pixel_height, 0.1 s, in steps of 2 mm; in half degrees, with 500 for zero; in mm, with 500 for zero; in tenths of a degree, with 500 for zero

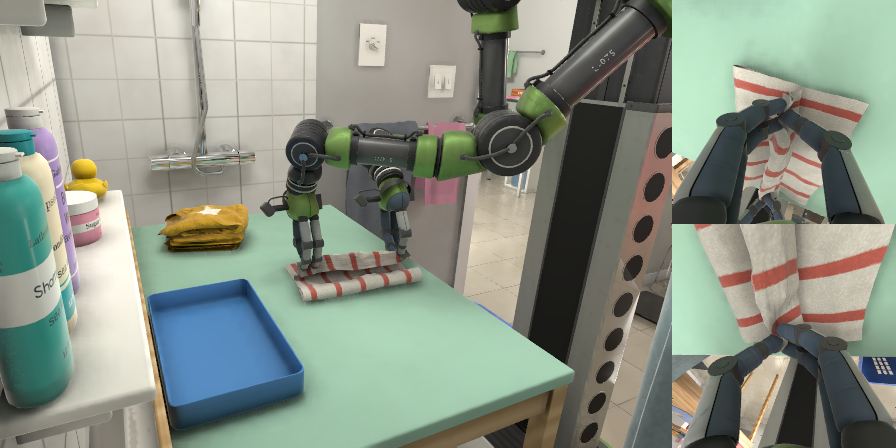R 145 393 929, 13 95 -28, -27 30 92, 0, tips 0 -10 144, 12 1 145, -12 3 145. L -45 393 857, 13 95 -28, -41 31 86, 0, tips 0 5 145, 12 -6 146, -12 -6 146. Base. Camera 1238, 1 34 94, 100 -3 0

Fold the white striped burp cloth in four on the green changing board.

R403236441503499502500t500527483i500479487m500478487 L310247441503500502500t500470480i500524487m500523487 B500500500
